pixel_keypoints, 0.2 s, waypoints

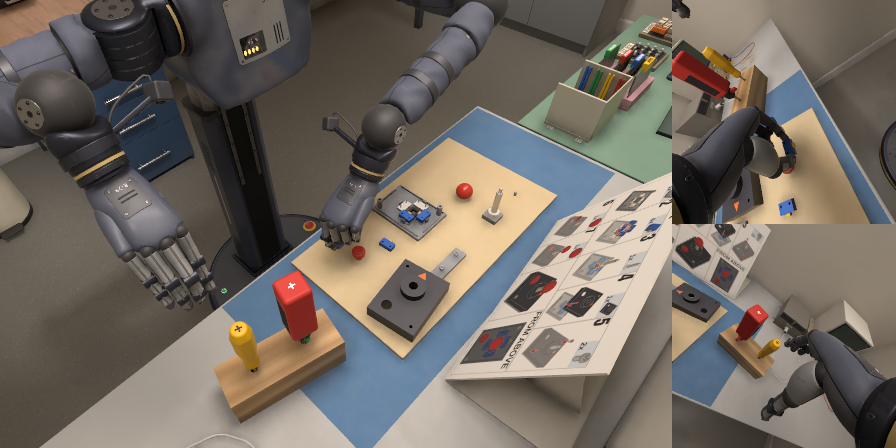R -199 48 590, 5 64 77, 70 53 -48, 96, tips 15 -12 123, 21 106 124, 4 106 125, -13 107 122, -28 104 102. L 10 26 859, 5 65 76, 64 -61 48, 10, tips 15 -29 124, 17 -66 126, 6 -43 66, -10 -41 58, -21 -40 53. Base. Camera 1585, -5 -64 -77

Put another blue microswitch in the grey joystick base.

R310458500 L517439511521501509517512513t502480493i502522492m500500498r500500499l500500499 B500500500
